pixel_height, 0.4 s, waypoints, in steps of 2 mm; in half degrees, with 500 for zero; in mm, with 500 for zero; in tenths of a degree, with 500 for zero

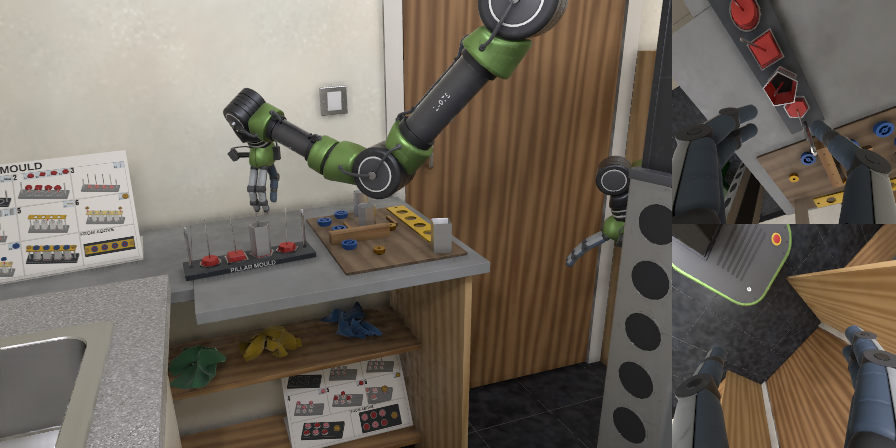R 596 560 1158, -26 95 17, -87 -30 38, 126, tips 0 -75 146, 12 74 147, -12 74 147. L -188 368 1248, -1 100 -2, 26 2 96, 58, tips 0 38 145, 12 -37 146, -12 -37 147. Base. Camera 1384, -2 33 94, 100 6 0

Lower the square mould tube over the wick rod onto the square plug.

R602270412t500500500i500500500m500500500 L340197507496482500501t500500500i500500500m500500500 B500500500
